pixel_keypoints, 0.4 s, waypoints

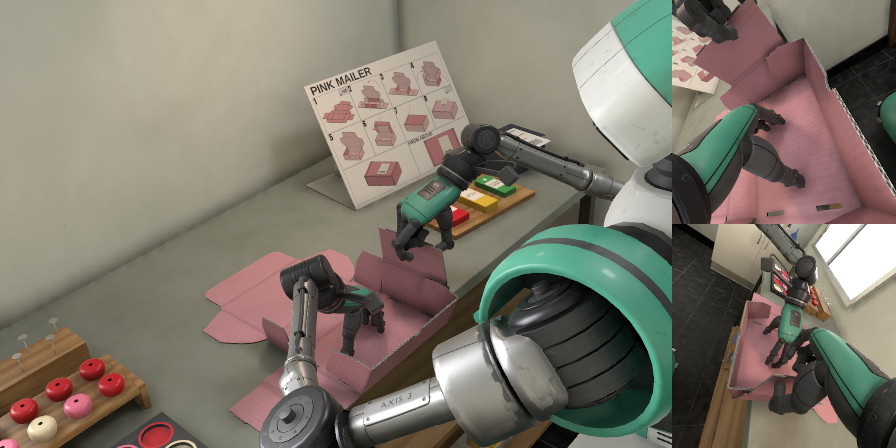R 146 59 1224, -3 90 44, -89 18 -43, 25, tips 17 19 106, 17 75 108, 7 43 75, -10 40 66, -21 39 60. L 45 201 1231, 9 86 50, -54 46 -70, 91, tips 15 3 125, 21 -99 126, 3 -108 124, -12 -102 122, -28 -101 104. Base. Camera 808, -9 -86 -50

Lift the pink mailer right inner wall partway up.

R597450512601543510582550512t500500500i500501500m500500500r500500500l500500500 L520601505511711508539664499t501481502i500509502m501506502r500500500l500498500 B500500500
